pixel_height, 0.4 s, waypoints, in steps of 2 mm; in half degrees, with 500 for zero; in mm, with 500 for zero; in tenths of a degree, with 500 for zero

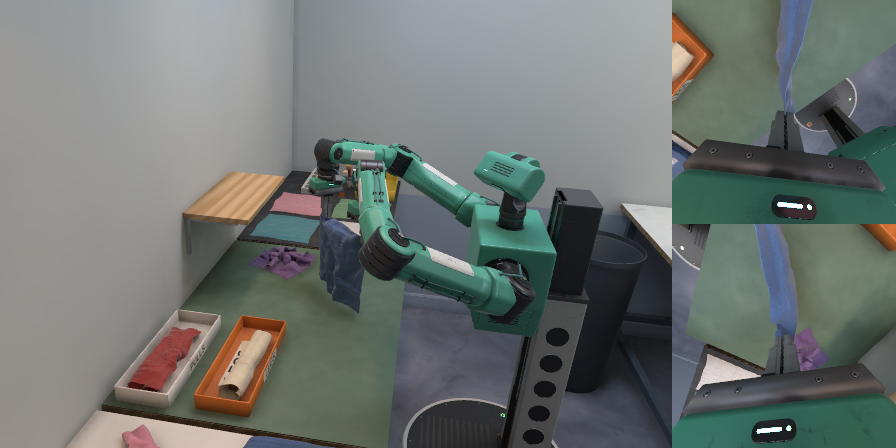R -3 671 1652, 0 100 -1, -85 -1 -52, 2. L 116 673 1460, -1 100 1, 85 1 52, 2. Base. Camera 1754, 2 39 92, 100 -5 0

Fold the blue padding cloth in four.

R333198565501494500502 L376223564500495499502 B500500500
